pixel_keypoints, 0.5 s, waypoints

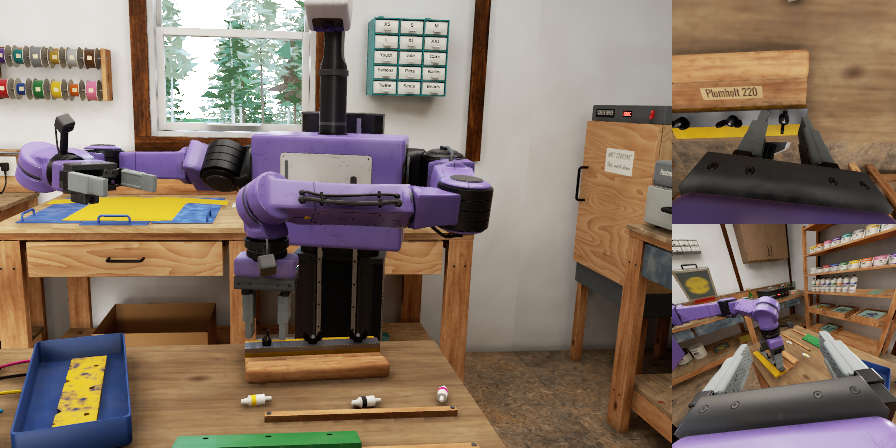R -344 -64 981, 88 18 -44, -47 12 -88, 94. L -112 170 964, -2 98 20, -100 -4 6, 43. Camera 413, 2 -98 -20

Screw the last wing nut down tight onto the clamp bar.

R241424500 L430548500424655499437656502
